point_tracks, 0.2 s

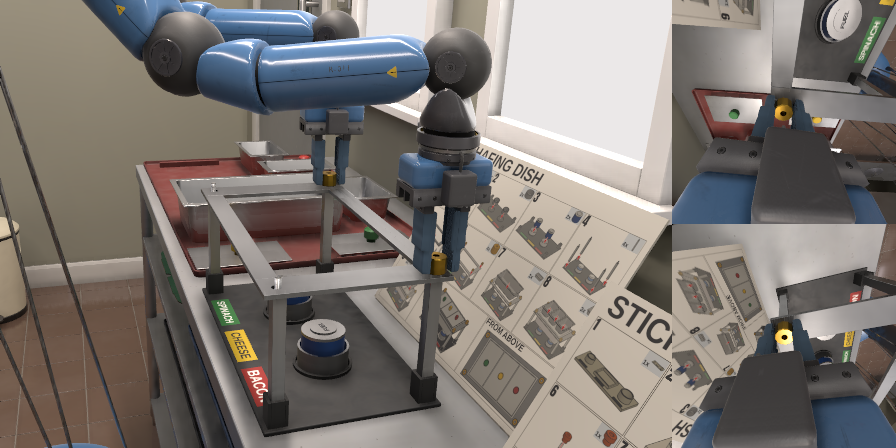R 117 41 820, -4 95 32, -95 6 -30, 25. L -12 -79 1157, -5 95 32, -97 4 -25, 27. Base. Camera 490, 4 -95 -32
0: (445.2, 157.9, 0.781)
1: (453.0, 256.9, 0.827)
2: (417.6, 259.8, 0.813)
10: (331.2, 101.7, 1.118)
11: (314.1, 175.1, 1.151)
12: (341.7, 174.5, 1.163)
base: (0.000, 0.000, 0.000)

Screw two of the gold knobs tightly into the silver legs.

0: (445.1, 158.2, 0.782)
1: (449.9, 259.6, 0.819)
2: (420.7, 257.5, 0.822)
10: (331.6, 101.9, 1.119)
11: (318.1, 174.0, 1.160)
12: (338.7, 175.8, 1.156)
